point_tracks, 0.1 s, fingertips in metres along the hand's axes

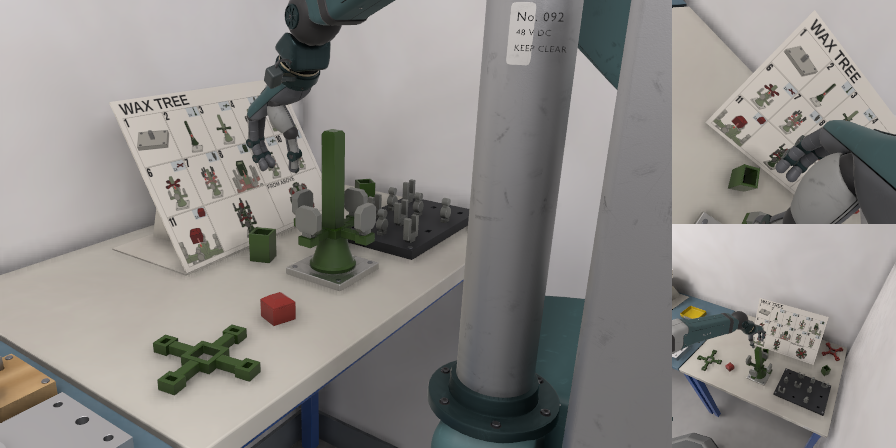R -89 -95 970, 16 92 35, -73 -13 68, 49, tips 15 15 124, 21 79 125, 4 80 125. Base. Camera 1220, 1 -94 -34
0: (262.8, 84.3, 0.928)
1: (293.1, 163.1, 0.947)
2: (263.7, 160.2, 0.993)
3 thumb: (0.015, 0.015, 0.124)
4 index: (0.021, 0.079, 0.125)
5 middle: (0.004, 0.080, 0.125)
base: (0.000, 0.000, 0.000)

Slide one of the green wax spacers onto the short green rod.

0: (249.7, 129.0, 0.938)
1: (287.3, 195.1, 0.998)
2: (250.2, 189.5, 1.028)
3 thumb: (0.015, 0.014, 0.124)
5 middle: (0.004, 0.079, 0.125)
